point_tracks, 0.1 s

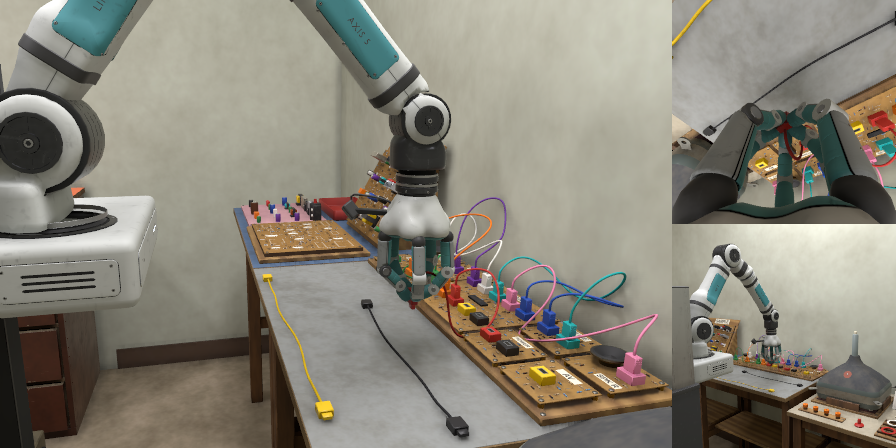R 113 101 803, -1 98 22, 96 -6 28, 7, tips 0 -9 144, 14 0 140, 6 11 141, -6 11 141, -15 -1 140. Base. Camera 373, 0 -98 -22
0: (414.5, 212.1, 0.776)
1: (402.9, 292.4, 0.799)
2: (419.8, 290.7, 0.807)
3: (0.000, -0.009, 0.144)
4: (0.014, 0.000, 0.140)
5: (0.006, 0.011, 0.141)
6: (-0.006, 0.011, 0.141)
7: (-0.015, -0.001, 0.140)
base: (0.000, 0.000, 0.000)

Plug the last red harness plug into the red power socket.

0: (453.4, 210.0, 0.780)
1: (441.7, 289.9, 0.804)
2: (458.1, 288.1, 0.811)
3: (0.000, 0.021, 0.115)
4: (-0.003, -0.001, 0.129)
5: (-0.003, -0.005, 0.128)
6: (0.003, -0.006, 0.128)
7: (0.002, -0.002, 0.129)
